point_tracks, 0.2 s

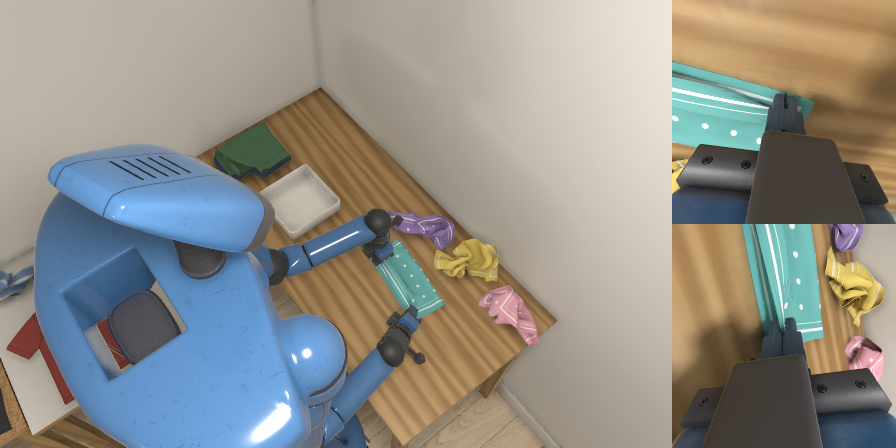R 220 256 1653, 36 -34 87, 56 -67 -49, 5. L 129 111 1754, 6 52 85, -56 -69 46, 2. Base. Camera 2378, -5 -52 -85
0: (399.8, 331.3, 1.548)
1: (407.8, 313.3, 1.659)
2: (413.3, 308.1, 1.646)
10: (376.9, 239.7, 1.652)
11: (374.6, 256.3, 1.759)
12: (378.8, 261.5, 1.749)
base: (0.000, 0.000, 0.000)

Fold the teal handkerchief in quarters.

0: (399.7, 331.2, 1.548)
1: (408.5, 312.6, 1.657)
2: (412.7, 308.5, 1.647)
10: (376.9, 240.2, 1.655)
11: (374.2, 256.7, 1.762)
12: (378.5, 262.1, 1.752)
